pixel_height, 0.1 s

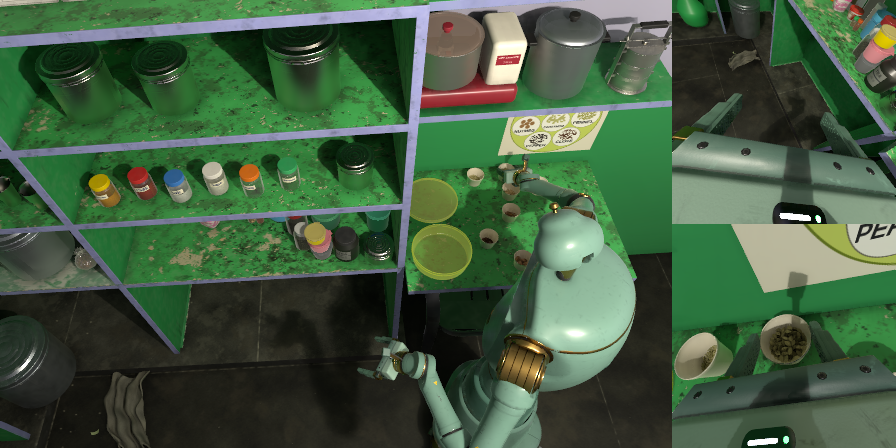R 641 1739 1477, -14 55 82, 99 2 16, 69. L 17 1627 616, -71 57 40, 49 0 87, 110. Base. Camera 1800, -5 82 57, 100 6 0

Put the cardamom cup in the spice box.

R508164091500500500495 L369354173 B500500500
